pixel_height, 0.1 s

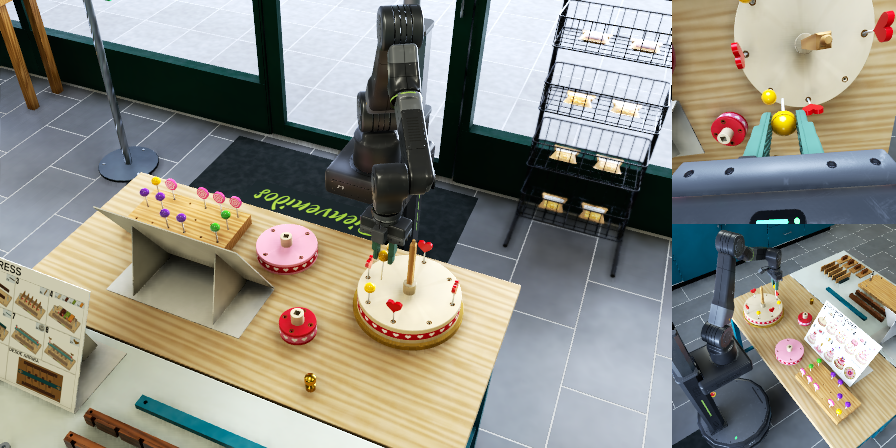R 106 1111 1171, -1 100 1, 88 1 -48, 27. Base. Camera 1346, -1 65 76, 100 1 0

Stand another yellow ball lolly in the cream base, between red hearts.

R404262235500499498473 B500500500
